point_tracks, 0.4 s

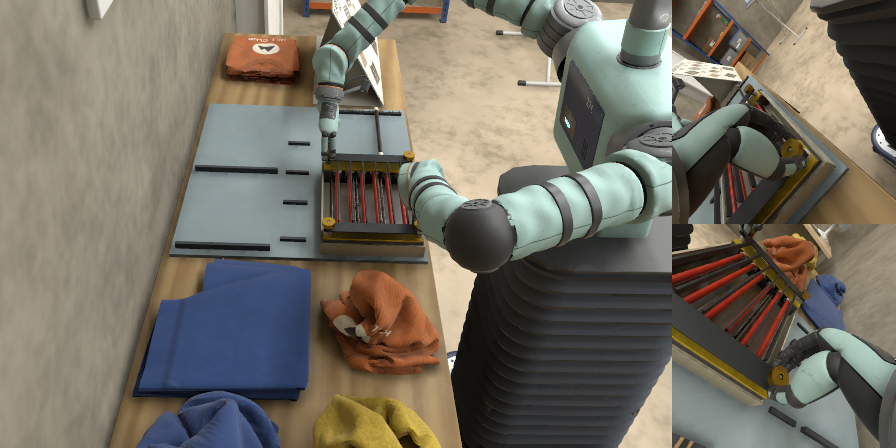R -15 -160 1478, -5 75 66, -13 65 -75, 18, tips 8 23 104, 21 52 105, 6 55 106. L 164 2 1303, -4 75 66, -12 65 -75, 17, tips 17 -25 104, 20 -56 106, 5 -52 104. Base. Camera 927, 5 -75 -66
0: (330.7, 105.3, 1.399)
1: (329.3, 147.0, 1.492)
2: (327.0, 156.5, 1.464)
3: (0.008, 0.023, 0.104)
4: (0.021, 0.052, 0.105)
5: (0.006, 0.055, 0.106)
10: (425.4, 175.7, 1.224)
11: (417.3, 230.2, 1.289)
12: (417.8, 218.1, 1.317)
13: (0.017, -0.025, 0.104)
14: (0.020, -0.056, 0.106)
15: (0.005, -0.052, 0.104)
base: (0.000, 0.000, 0.000)

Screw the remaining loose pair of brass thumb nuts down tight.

0: (330.0, 105.2, 1.398)
1: (329.6, 149.1, 1.485)
2: (325.8, 154.2, 1.469)
3: (0.018, 0.044, 0.097)
4: (0.019, 0.045, 0.103)
5: (0.005, 0.043, 0.101)
10: (425.7, 175.5, 1.225)
11: (416.4, 227.3, 1.296)
12: (419.6, 220.8, 1.311)
13: (0.011, -0.044, 0.097)
14: (0.018, -0.043, 0.102)
15: (0.005, -0.049, 0.103)
